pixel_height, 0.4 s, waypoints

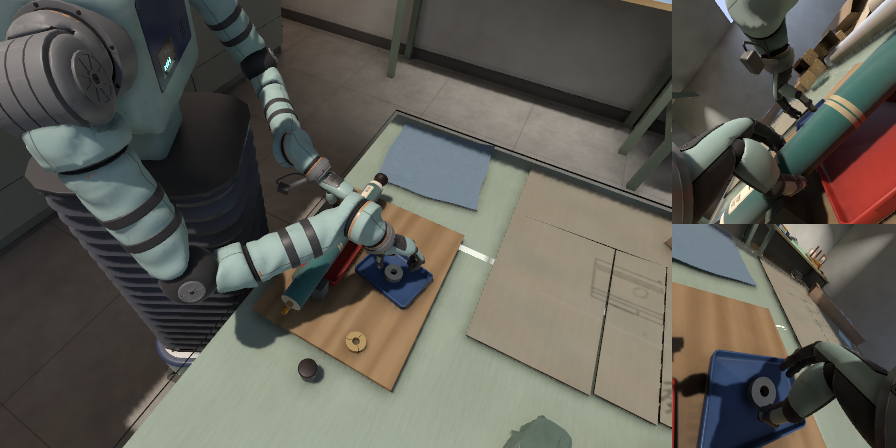R 149 692 451, 0 100 1, 100 0 6, 52, tips 12 7 105, 18 72 106, 3 72 105. L 57 683 572, 37 91 -21, -78 42 46, 38, tips 13 -14 104, 16 -65 105, 4 -65 105. Base. Camera 753, 2 78 63, 100 -3 0

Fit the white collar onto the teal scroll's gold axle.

R394264057498498500499t500500500i500500500m500500500 L350217066499499500485t505461485i500528491m500515496 B500499500
